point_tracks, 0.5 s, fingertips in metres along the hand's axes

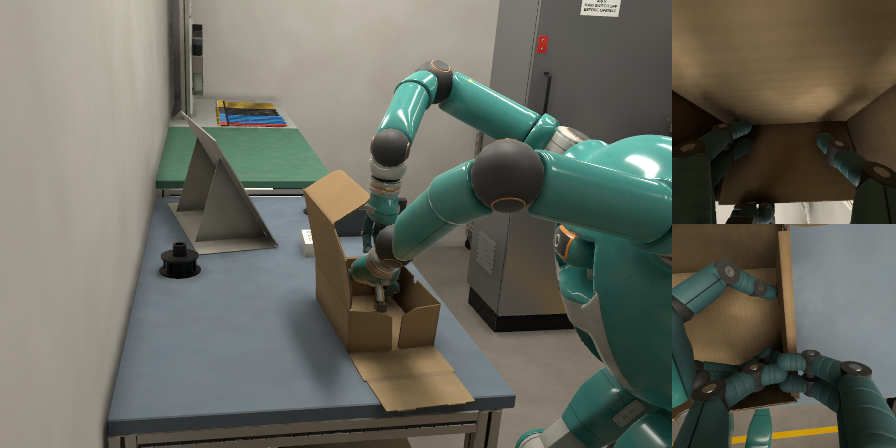R 79 73 1362, -9 91 39, -23 -40 89, 0, tips 0 -6 128, 12 2 127, -12 3 127. L 48 127 1355, -23 38 89, -97 -6 -22, 71, tips 0 44 145, 12 -43 146, -12 -44 146. Base. Camera 566, 5 -95 -31
0: (381.9, 203.8, 1.314)
1: (376.0, 261.9, 1.353)
2: (373.2, 257.3, 1.371)
3 thumb: (0.000, -0.006, 0.128)
4 index: (0.012, 0.002, 0.127)
5 middle: (-0.012, 0.003, 0.127)
10: (376.1, 267.2, 1.248)
11: (336.9, 286.0, 1.345)
12: (381.1, 288.0, 1.365)
13 thumb: (0.000, 0.044, 0.145)
14 index: (0.012, -0.043, 0.146)
15 middle: (-0.012, -0.044, 0.146)
base: (0.000, 0.000, 0.000)

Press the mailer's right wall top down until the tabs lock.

0: (381.0, 200.5, 1.314)
1: (376.0, 258.8, 1.352)
2: (373.1, 254.2, 1.370)
3 thumb: (0.000, -0.005, 0.128)
4 index: (0.012, 0.003, 0.130)
5 middle: (-0.012, 0.003, 0.130)
10: (376.0, 271.4, 1.253)
11: (335.9, 290.1, 1.349)
12: (380.9, 292.5, 1.370)
14 index: (0.012, -0.048, 0.146)
15 middle: (-0.012, -0.043, 0.147)
